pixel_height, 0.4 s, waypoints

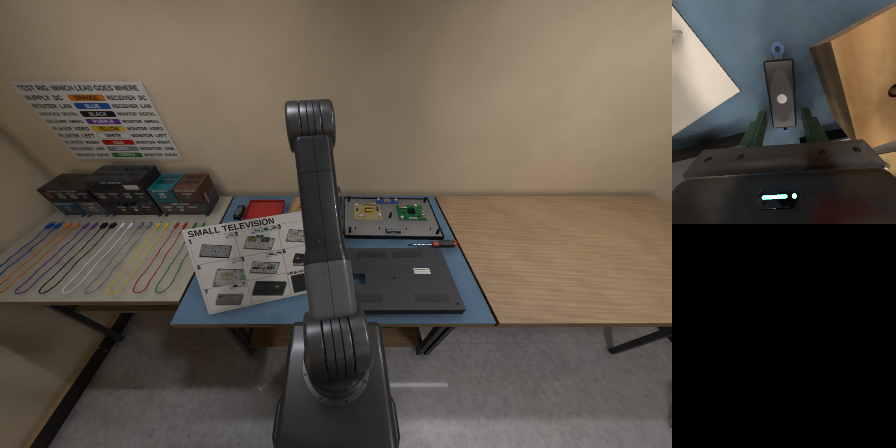R -16 737 651, 0 100 0, 21 0 98, 49. Base. Head 0 45. Camera 757, 0 71 71, 100 0 0

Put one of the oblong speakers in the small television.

R331236021500500500451 B500500500
